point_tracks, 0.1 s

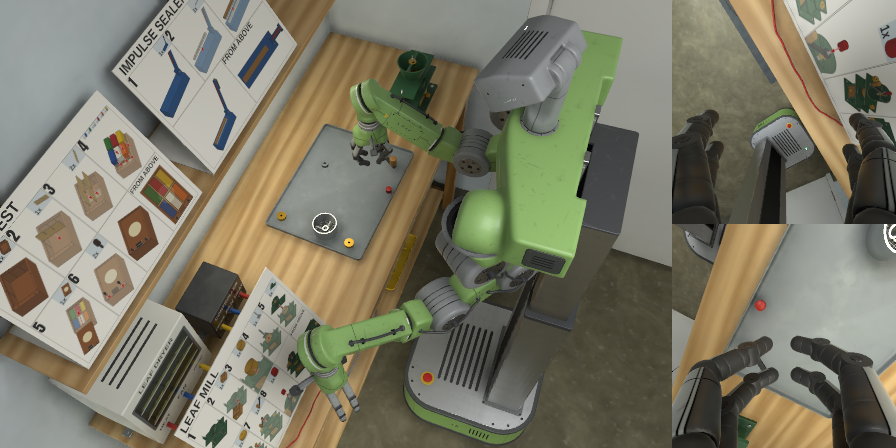R 101 -192 1803, 9 51 86, -99 16 0, 17, tips 18 -18 144, 18 15 144, -18 14 144, -18 -14 144. L -11 373 1453, 8 51 86, -55 -69 47, 126, tips 18 74 147, 18 -74 147, -18 -74 147, -18 74 147. Base. Camera 1580, -8 -51 -85
0: (368.8, 129.3, 1.700)
1: (376.8, 154.8, 1.803)
2: (364.1, 156.9, 1.803)
3: (0.018, -0.018, 0.144)
4: (0.018, 0.015, 0.144)
5: (-0.018, 0.014, 0.144)
6: (-0.018, -0.014, 0.144)
10: (325.4, 368.3, 1.350)
11: (313.2, 359.6, 1.487)
12: (348.0, 411.0, 1.419)
13: (0.018, 0.074, 0.147)
14: (0.018, -0.074, 0.147)
15: (-0.018, -0.074, 0.147)
16: (-0.018, 0.074, 0.147)
base: (0.000, 0.000, 0.000)

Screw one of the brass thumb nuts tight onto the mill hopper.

0: (360.9, 151.1, 1.685)
1: (372.1, 176.8, 1.785)
2: (353.8, 177.0, 1.790)
3: (0.018, -0.025, 0.147)
4: (0.018, 0.024, 0.147)
5: (-0.018, 0.023, 0.147)
6: (-0.018, -0.024, 0.147)
10: (325.5, 368.4, 1.350)
11: (313.3, 359.6, 1.487)
12: (348.1, 411.0, 1.419)
